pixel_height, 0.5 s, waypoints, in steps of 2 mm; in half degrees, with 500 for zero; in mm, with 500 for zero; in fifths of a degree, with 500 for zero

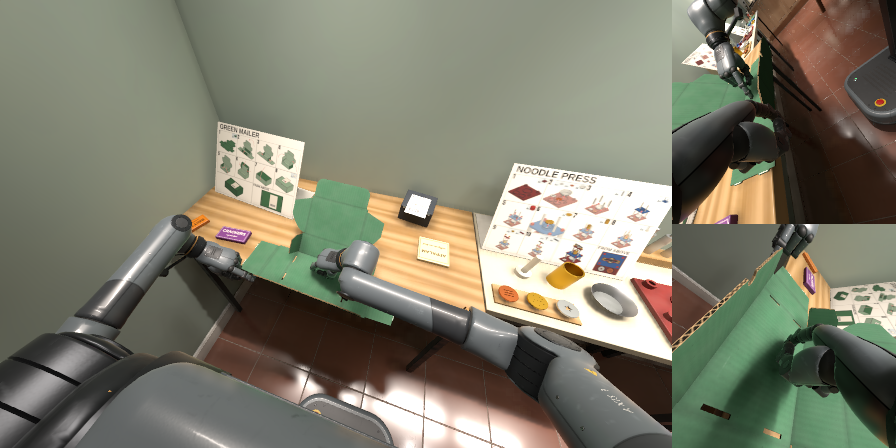R -15 637 377, 12 98 18, -87 1 49, 0, tips 36 77 94, 30 110 121, 6 40 65, -13 38 60. L -329 639 377, 6 99 13, -99 4 13, 0, tips 35 -78 94, 30 -110 120, 6 -40 65, -13 -38 60. Head 18 47. Camera 1453, 0 73 68, 100 0 0

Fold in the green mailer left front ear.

R331274405498500497500t500500500i500500500m500500501r500500500 L242277407500500500500i500500500m500500500r500500500
